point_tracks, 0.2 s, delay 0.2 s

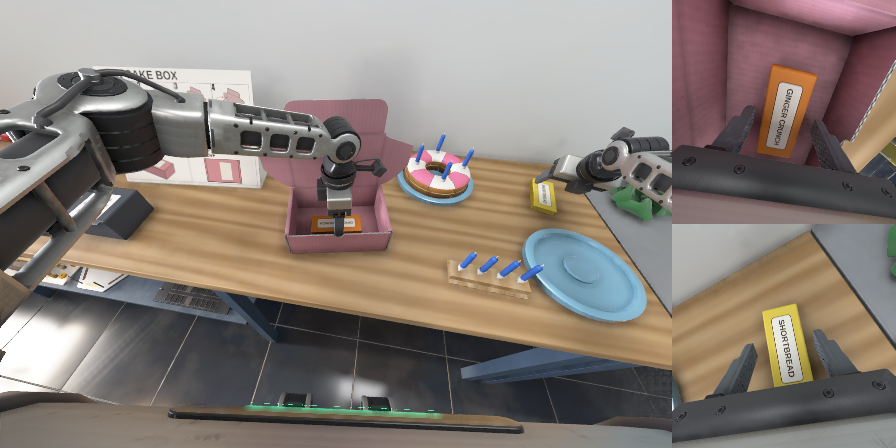R 599 -110 619, 26 8 96, 89 35 -27, 70. L 6 -14 552, 0 61 79, 3 79 -61, 70. Base. Head 2 52. Camera 479, 0 -62 -79
0: (592.1, 169.0, 0.503)
1: (536.9, 177.7, 0.631)
2: (575.2, 187.8, 0.606)
10: (337.7, 179.3, 0.457)
11: (338.0, 232.3, 0.524)
12: (336.6, 203.6, 0.579)
base: (0.000, 0.000, 0.000)
head: (0.033, 0.907)

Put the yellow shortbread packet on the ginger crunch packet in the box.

0: (575.6, 183.1, 0.537)
1: (527.5, 189.0, 0.664)
2: (561.0, 198.3, 0.641)
10: (337.7, 156.3, 0.414)
11: (338.0, 217.8, 0.480)
12: (336.5, 187.4, 0.537)
